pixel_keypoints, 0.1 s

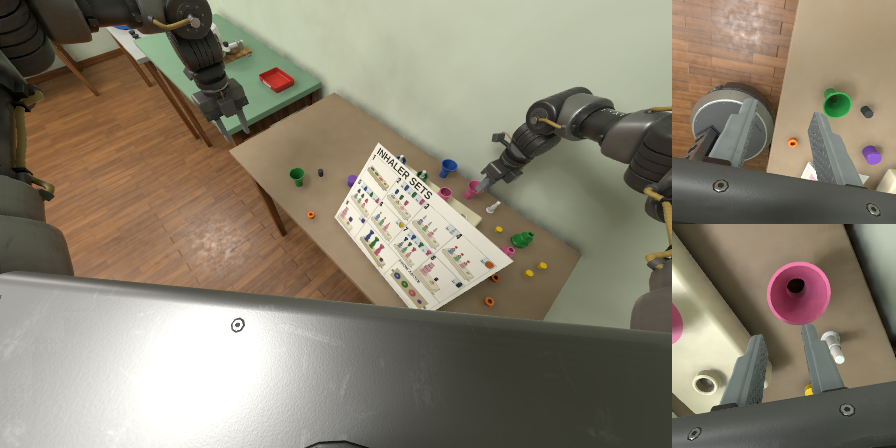R 495 -125 746, -2 44 90, 91 -37 20, 31. L -278 -256 627, 0 47 88, 77 -57 30, 45. Camera 1543, 0 -47 -88

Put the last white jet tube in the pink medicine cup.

R685417510652456507664449506 L380299500411355500390370500
